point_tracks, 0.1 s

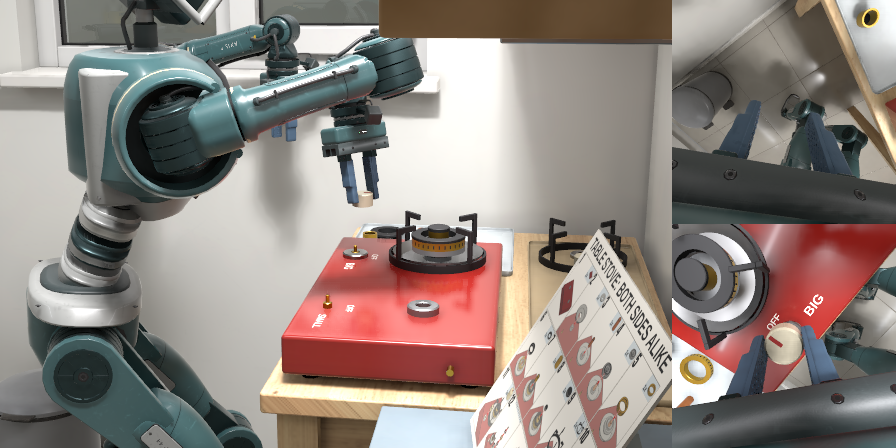R 46 -51 1769, 15 98 10, -78 18 -60, 35. L -107 -186 2112, 1 96 27, 56 22 -80, 46. Base. Camera 602, -1 -97 -26
0: (351.7, 124.2, 1.757)
1: (373.8, 191.0, 1.786)
2: (349.4, 196.1, 1.753)
10: (281.6, 73.8, 2.080)
11: (291.2, 134.7, 2.086)
12: (274.5, 130.0, 2.139)
base: (0.000, 0.000, 0.000)

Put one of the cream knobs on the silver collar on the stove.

0: (350.3, 148.7, 1.772)
1: (370.6, 214.9, 1.799)
2: (349.1, 219.7, 1.769)
10: (281.4, 73.8, 2.080)
11: (291.0, 134.7, 2.086)
12: (274.4, 130.0, 2.139)
